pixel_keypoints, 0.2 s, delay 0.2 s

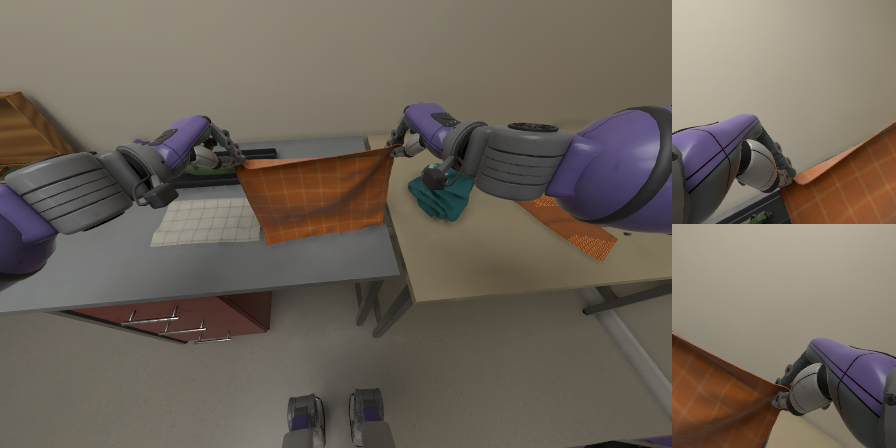R 114 -147 435, -25 10 96, -21 -98 5, 0, tips 18 41 125, 25 50 126, 6 42 122, -10 43 56. L -185 -125 420, 38 6 92, -6 100 -4, 0, tips 11 -42 124, 21 -45 124, 6 -51 127, -10 -43 55. Base. Head -5 55. Camera 1339, 0 -58 -82

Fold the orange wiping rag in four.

R587333605553389578550375578t501530485i493484493m498492494r500500500 L348355610407402583407387582t507471487i498511495m499517490r500501501 B500500500
